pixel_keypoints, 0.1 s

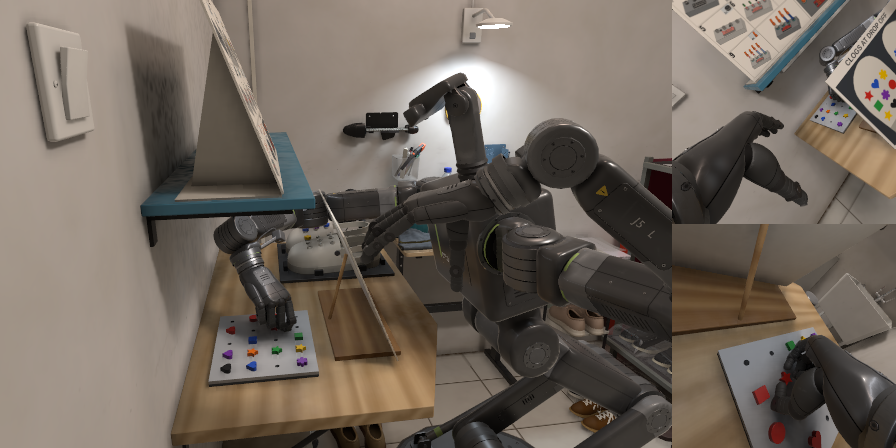R -126 223 1003, 2 96 28, 70 18 -69, 11, tips 18 28 107, 18 65 108, 7 43 74, -10 40 66, -22 39 59. L 103 56 624, -26 90 36, 91 35 -21, 96, tips 15 12 123, 21 -106 124, 4 -106 125, -13 -107 122, -28 -104 102. Base. Camera 514, -1 -96 -29

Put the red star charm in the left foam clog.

R437579501437654498444660503t500502500i500495500m500500500r500500500l501500499 L607436500 B500500500
